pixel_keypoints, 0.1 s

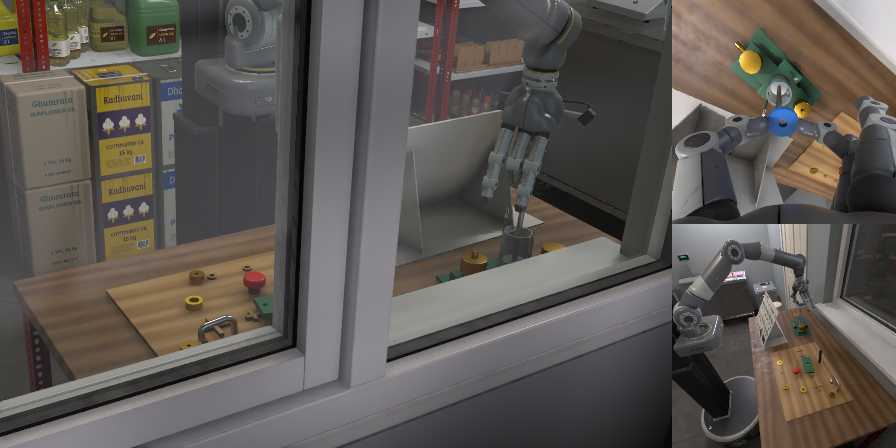R 330 -76 1623, -8 91 40, -48 32 -82, 32, tips 0 -30 158, 30 101 174, 0 25 160, -30 101 174. Base. Camera 1641, 6 -90 -43

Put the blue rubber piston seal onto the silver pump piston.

R698345503691437500684446507t500503499i500500500m500495498r500500500 B500500500
